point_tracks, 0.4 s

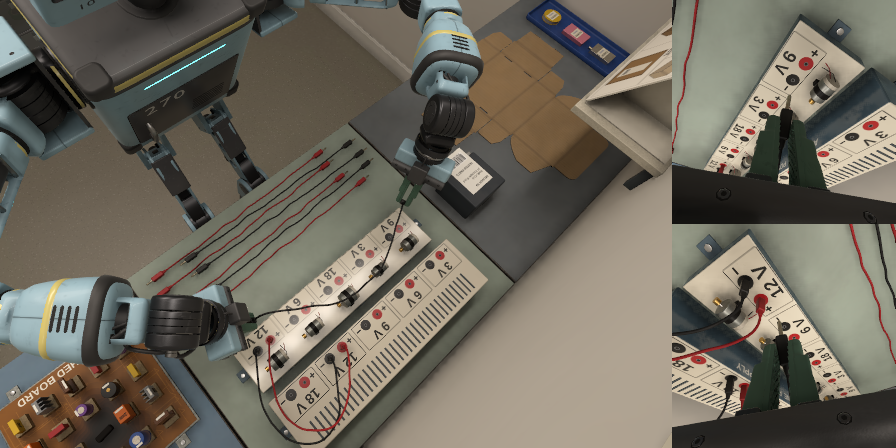R -164 184 739, 28 23 93, -37 -87 33, 10. L 149 -56 856, -24 65 72, 88 46 -12, 10. Base. Camera 923, 7 -38 -92
0: (210.6, 321.2, 0.627)
1: (249.6, 329.0, 0.734)
2: (244.8, 313.9, 0.744)
10: (427.0, 153.8, 0.770)
11: (410.4, 200.1, 0.854)
12: (398.0, 193.8, 0.858)
base: (0.000, 0.000, 0.000)

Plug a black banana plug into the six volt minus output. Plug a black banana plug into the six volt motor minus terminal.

0: (213.0, 313.7, 0.628)
1: (261.0, 323.4, 0.726)
2: (260.1, 312.4, 0.733)
10: (426.5, 166.2, 0.741)
11: (412.0, 219.5, 0.808)
12: (402.5, 216.9, 0.809)
